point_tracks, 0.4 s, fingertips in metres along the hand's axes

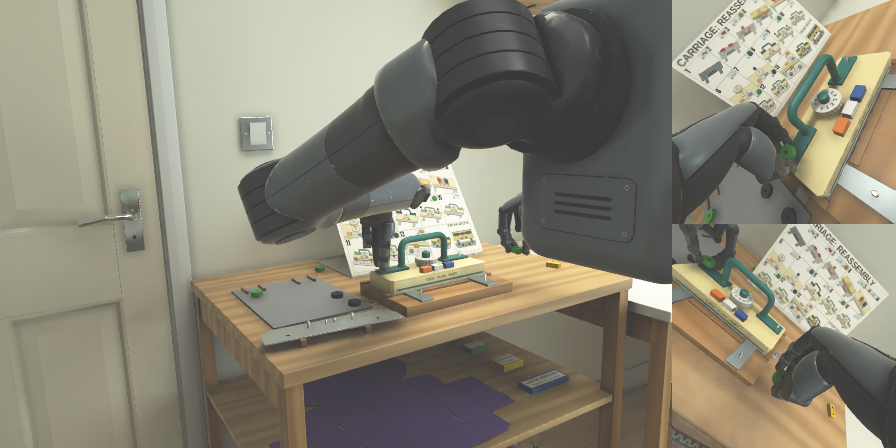R 385 47 1101, 4 98 18, -55 -13 83, 18, tips 16 27 124, 25 61 126, 6 61 125, -13 42 57. L 98 77 1089, 3 98 19, -1 19 -98, 18, tips 16 -27 124, 25 -63 125, 6 -60 124, -14 -43 56. Base. Camera 356, -4 -98 -18
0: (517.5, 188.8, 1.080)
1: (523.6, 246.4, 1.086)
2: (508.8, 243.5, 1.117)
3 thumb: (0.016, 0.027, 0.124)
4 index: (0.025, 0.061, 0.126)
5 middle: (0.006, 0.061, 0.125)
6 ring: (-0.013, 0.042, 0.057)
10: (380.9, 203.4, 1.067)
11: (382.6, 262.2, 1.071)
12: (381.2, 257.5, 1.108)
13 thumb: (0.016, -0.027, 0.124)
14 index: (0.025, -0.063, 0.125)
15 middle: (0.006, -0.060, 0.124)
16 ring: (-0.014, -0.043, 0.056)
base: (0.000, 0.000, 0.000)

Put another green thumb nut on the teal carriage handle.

0: (476.3, 185.3, 1.133)
1: (480.8, 239.7, 1.145)
2: (472.0, 238.4, 1.162)
3 thumb: (0.017, 0.043, 0.120)
4 index: (0.024, 0.053, 0.123)
5 middle: (0.006, 0.056, 0.123)
6 ring: (-0.013, 0.041, 0.057)
10: (381.0, 204.1, 1.068)
11: (382.5, 262.0, 1.079)
12: (381.6, 259.2, 1.101)
13 thumb: (0.019, -0.040, 0.121)
14 index: (0.024, -0.055, 0.123)
15 middle: (0.006, -0.057, 0.123)
16 ring: (-0.013, -0.043, 0.056)
